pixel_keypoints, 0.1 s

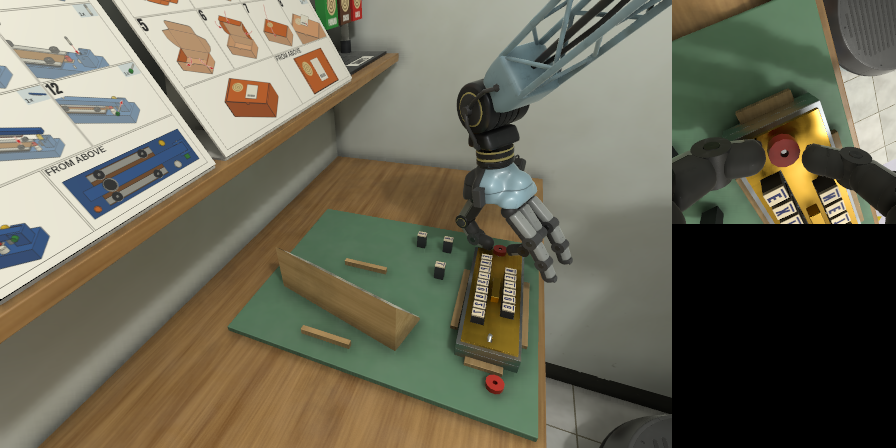R 315 49 690, 24 88 42, 62 19 -76, 26, tips 0 -26 158, 30 100 173, 0 23 160, -30 100 174. Camera 511, -8 -82 -56

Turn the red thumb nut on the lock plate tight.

R661453496650532503675543498t500500500i500516490m500501500r500518488
